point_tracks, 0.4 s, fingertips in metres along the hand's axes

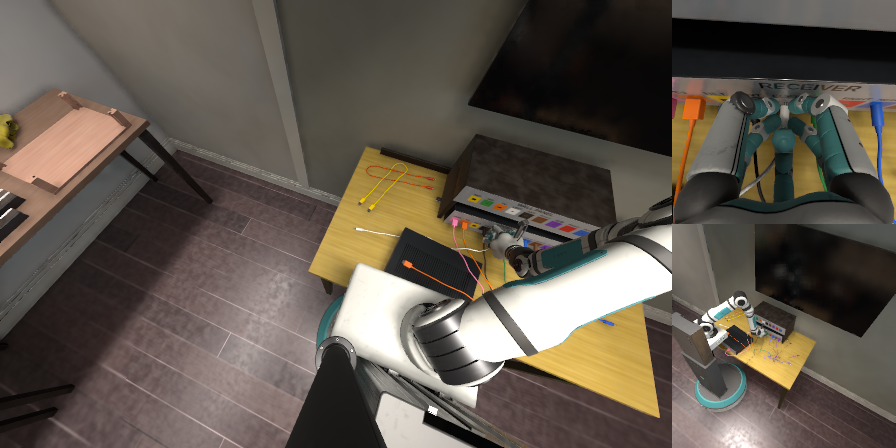R 625 51 885, 22 -29 93, 38 91 20, 21, tips 0 -22 147, 21 -7 146, 6 11 144, 12 -17 93, -9 -6 144. Base. Camera 1637, 0 -42 -91
0: (508.8, 248.1, 0.773)
1: (492.1, 231.4, 0.881)
2: (494.6, 240.7, 0.889)
3 thumb: (0.000, -0.022, 0.147)
4 index: (0.021, -0.007, 0.146)
5 middle: (0.006, 0.011, 0.144)
6 ring: (0.012, -0.017, 0.093)
7 little: (-0.009, -0.006, 0.144)
base: (0.000, 0.000, 0.000)

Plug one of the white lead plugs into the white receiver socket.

0: (508.9, 247.5, 0.774)
1: (492.1, 230.0, 0.881)
2: (495.0, 241.0, 0.891)
4 index: (0.022, -0.008, 0.147)
5 middle: (0.013, 0.020, 0.143)
6 ring: (0.012, -0.017, 0.094)
7 little: (-0.021, -0.011, 0.142)
